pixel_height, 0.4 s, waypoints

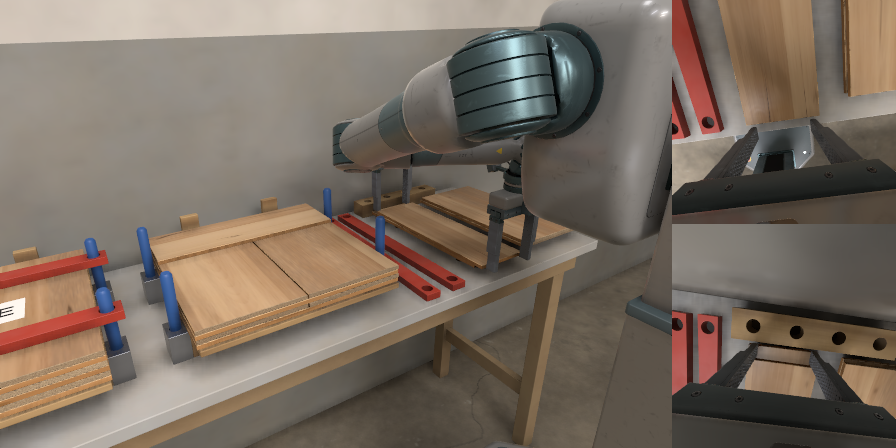R 155 488 1300, 0 100 0, 86 0 51, 95. L 376 488 924, 0 100 0, 86 0 51, 96. Base. Camera 524, -1 39 92, 100 2 0

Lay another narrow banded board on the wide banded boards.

R394204034 L502256034
